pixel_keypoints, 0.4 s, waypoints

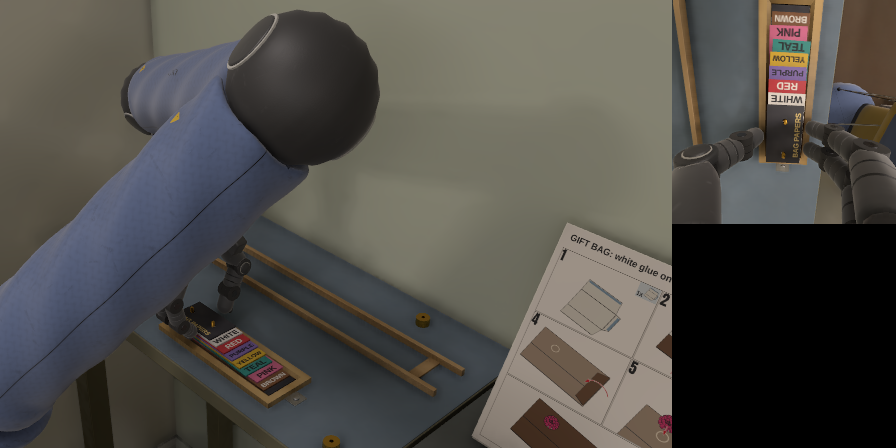R -190 125 1268, -3 87 49, -71 32 -63, 52, tips 0 -38 177, 15 37 178, -15 37 178. Base. Camera 775, 4 -87 -48

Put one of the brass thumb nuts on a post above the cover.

R369499480383601473362617489t500523496i500480497m500480497 B500500500
